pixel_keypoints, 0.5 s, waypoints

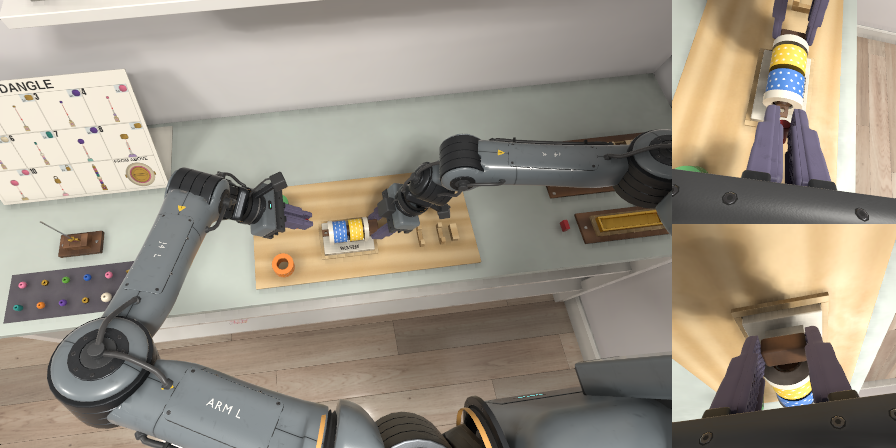R 96 4 925, -42 38 82, 12 92 -37, 37. L -67 -8 851, 71 18 68, 12 92 -37, 10. Base. Camera 1752, -1 -37 -93

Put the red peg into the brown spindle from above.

R569469500538488498542515502 L426500585481503519480490515 B500500500
